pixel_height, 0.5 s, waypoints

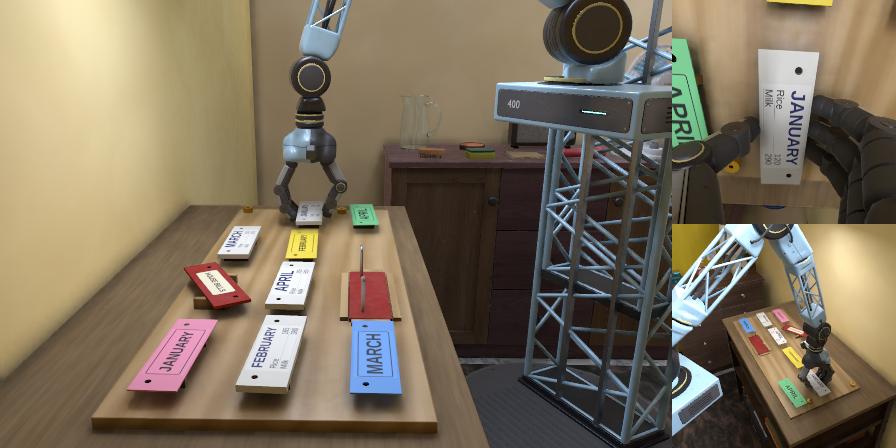R -57 320 1201, -1 100 0, -100 -1 -1, 50, tips 0 -37 176, 30 36 178, 0 36 178, -30 36 178. Base. Camera 367, 0 28 96, 100 0 0

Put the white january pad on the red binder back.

R310188091500500500486t500507498i500495499m500495499r500496499 B500500500
